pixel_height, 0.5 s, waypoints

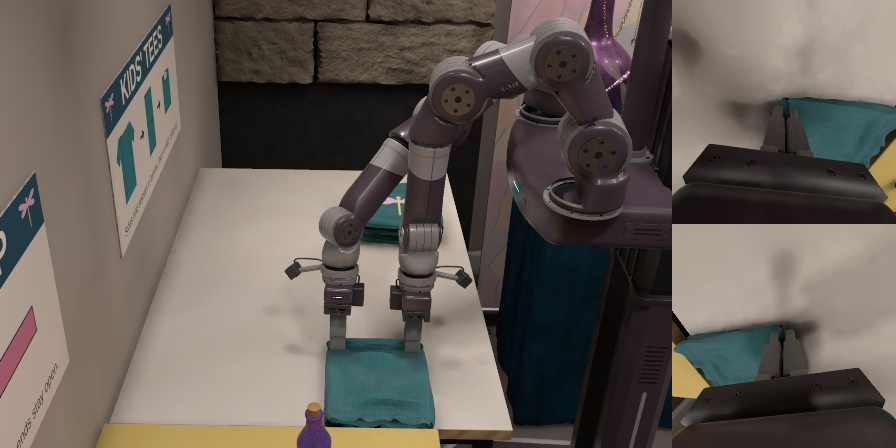R 18 938 1225, -1 98 -22, 7 22 97, 8. L 156 937 1220, -1 99 -11, -3 -11 -99, 7. Base. Camera 967, 1 49 87, 100 -2 0

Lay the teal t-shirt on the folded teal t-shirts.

R337238192518500499498 L411241193553499496497 B500500500
